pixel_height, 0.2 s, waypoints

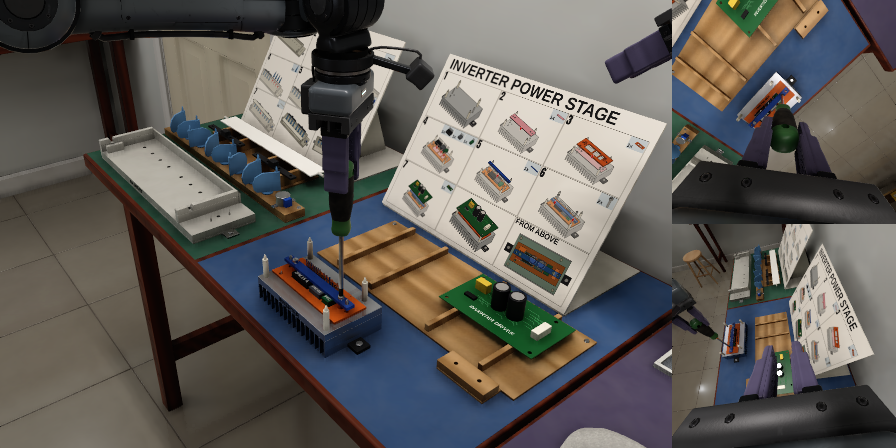R 327 220 718, -46 64 61, 80 0 60, 22. L 5 353 711, -1 100 -2, -33 -2 -94, 32. Base. Camera 601, 0 51 86, 100 1 0

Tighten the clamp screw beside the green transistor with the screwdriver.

R628064381500500500500 L341174248501541500491 B500500501
